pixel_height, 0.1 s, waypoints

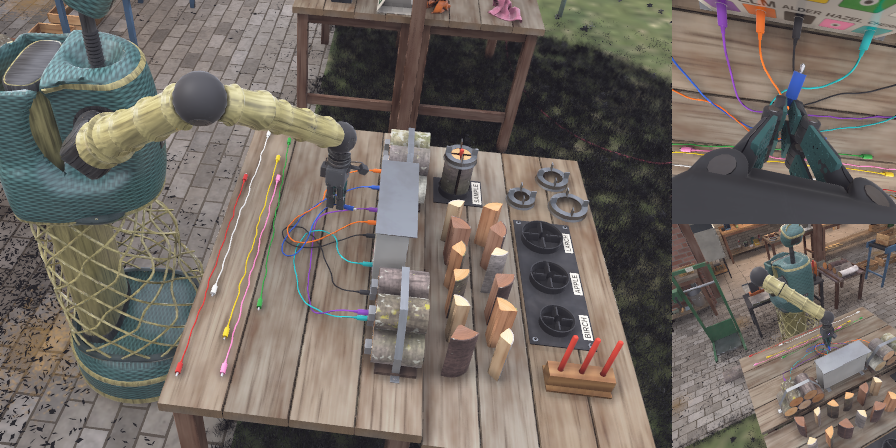R 56 1245 1448, -2 100 0, -26 -1 -97, 6. Base. Camera 1405, 3 68 74, 100 -5 0

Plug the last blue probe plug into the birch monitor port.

R340195160501491499495
